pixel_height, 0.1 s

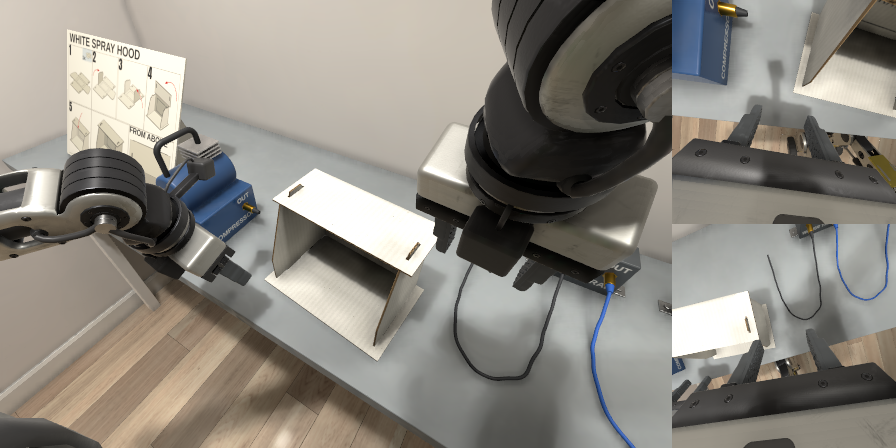R 132 213 176, 21 93 29, 80 0 -60, 60. L -165 371 288, 23 93 30, 81 0 -59, 60. Base. Head 18 45. Camera 450, 0 70 71, 100 0 0

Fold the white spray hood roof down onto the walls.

done
